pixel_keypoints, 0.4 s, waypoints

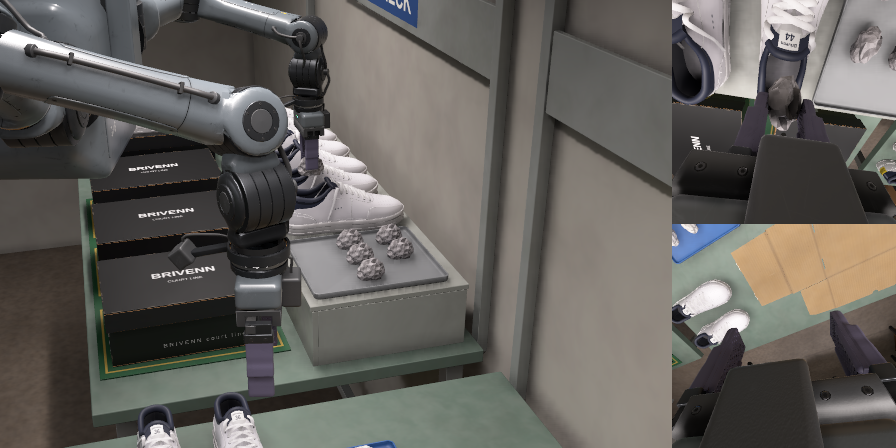R -85 158 1025, 0 91 42, 3 42 -91, 94. L -60 -143 1994, 1 91 41, 27 40 -88, 34. Base. Camera 1004, 0 -91 -42

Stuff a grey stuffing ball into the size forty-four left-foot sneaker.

R423565500429662500425743500 L471331502474412504469401501 B500500500
